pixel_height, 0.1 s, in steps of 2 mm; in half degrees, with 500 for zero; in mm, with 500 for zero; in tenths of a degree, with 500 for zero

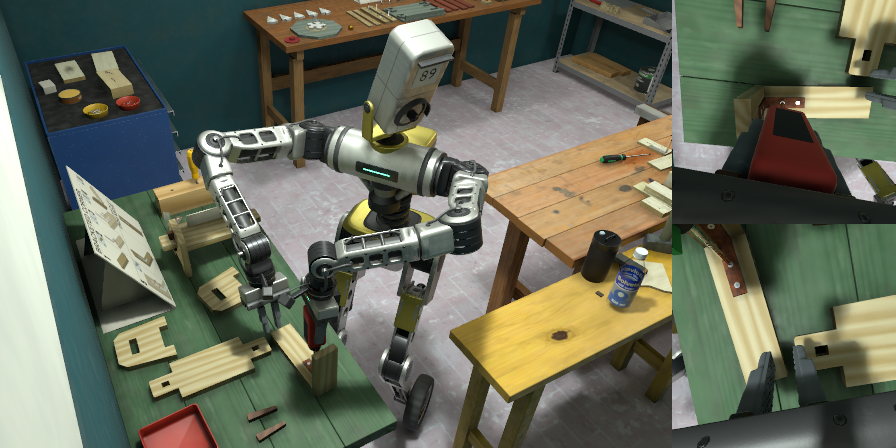R -143 1081 952, 15 95 -27, -86 0 -51, 20. L -34 1000 866, -9 100 -4, -38 0 93, 42. Base. Camera 1988, 1 63 78, 100 -1 0

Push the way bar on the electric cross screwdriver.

R271325453500500500500 L314334486501499500490 B500500500
